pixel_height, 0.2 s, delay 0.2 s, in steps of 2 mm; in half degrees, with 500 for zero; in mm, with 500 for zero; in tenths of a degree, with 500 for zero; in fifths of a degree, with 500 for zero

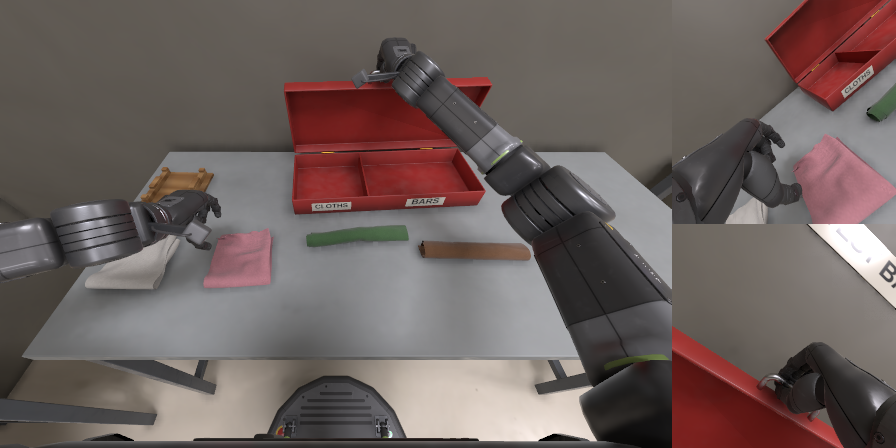R 118 247 699, -5 71 71, -5 -71 70, 0, tips 15 43 122, 21 52 124, 5 51 124, -12 57 121, -28 56 109. L -258 407 326, 2 98 21, -6 21 -98, 40, tips 15 -9 124, 15 -84 125, 6 -44 74, -10 -40 66, -21 -39 59. Base. Head 0 49. Camera 1398, 0 77 64, 100 0 0

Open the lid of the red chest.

R379069576500500500500t501508497i499496498m500499499r500500500l499499500 L211227495500500500501t500500500i500500500m500501499r500500499l500500500 B500500500
